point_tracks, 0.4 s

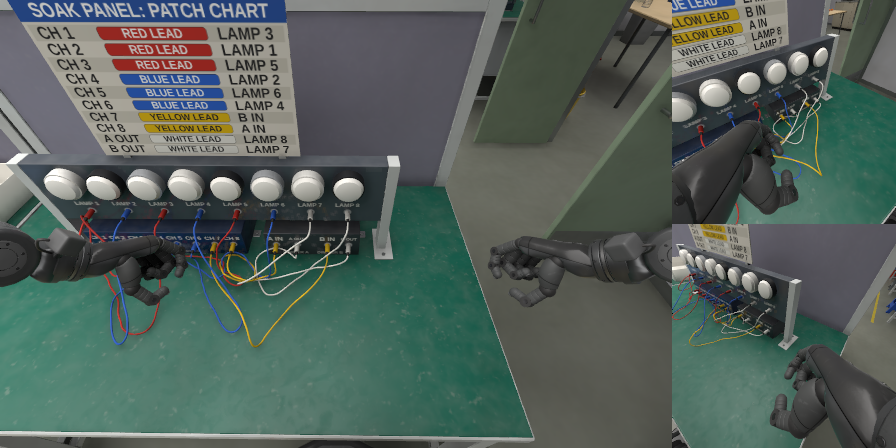R 280 108 524, -46 74 49, -31 -66 69, 13, tips 17 27 106, 17 67 108, 6 44 74, -10 40 66, -21 39 59. L -274 107 531, 45 74 50, -25 64 -72, 13, tips 18 -27 106, 17 -67 108, 6 -44 74, -10 -40 66, -21 -39 60. Base. Head 0 47. Camera 1485, 0 -68 -73
0: (558.9, 235.9, 0.464)
1: (507.4, 294.7, 0.512)
2: (494.2, 279.1, 0.535)
3: (0.017, 0.027, 0.106)
4: (0.017, 0.067, 0.108)
5: (0.006, 0.044, 0.074)
6: (-0.010, 0.040, 0.066)
7: (-0.021, 0.039, 0.059)
10: (118.3, 235.2, 0.471)
11: (168.6, 293.3, 0.519)
12: (180.5, 278.2, 0.542)
13: (0.018, -0.027, 0.106)
14: (0.017, -0.067, 0.108)
15: (0.006, -0.044, 0.074)
16: (-0.010, -0.040, 0.066)
17: (-0.021, -0.039, 0.060)
base: (0.000, 0.000, 0.000)
head: (0.001, 0.821)

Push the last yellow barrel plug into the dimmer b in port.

0: (558.8, 235.8, 0.465)
1: (507.3, 294.6, 0.513)
2: (494.2, 279.1, 0.535)
5: (0.006, 0.044, 0.073)
6: (-0.010, 0.040, 0.065)
10: (110.4, 234.4, 0.466)
11: (161.6, 293.4, 0.514)
12: (174.8, 278.0, 0.536)
13: (0.017, -0.027, 0.106)
14: (0.018, -0.067, 0.107)
15: (0.006, -0.043, 0.074)
